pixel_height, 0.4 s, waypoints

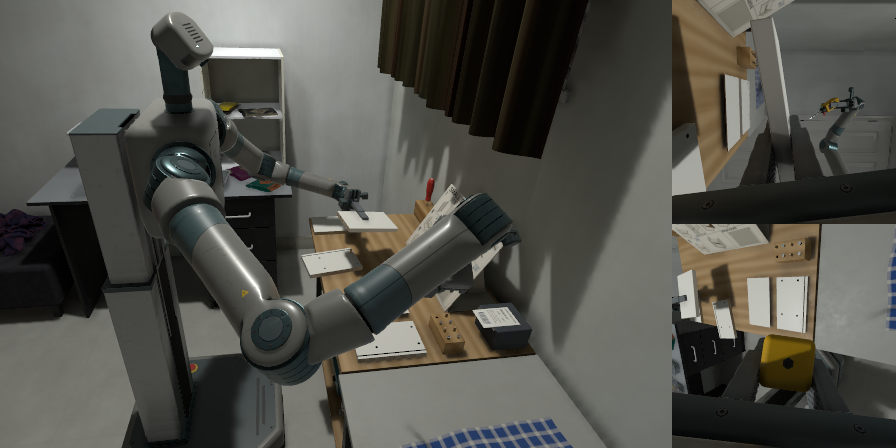R 208 516 683, -8 84 54, -1 54 -84, 42. L 133 743 1333, 32 1 -95, 15 -99 4, 16. Base. Camera 909, 2 50 87, 100 -4 0

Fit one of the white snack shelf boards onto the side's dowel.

R426280394500500500490 L359219170478500564484 B500500500
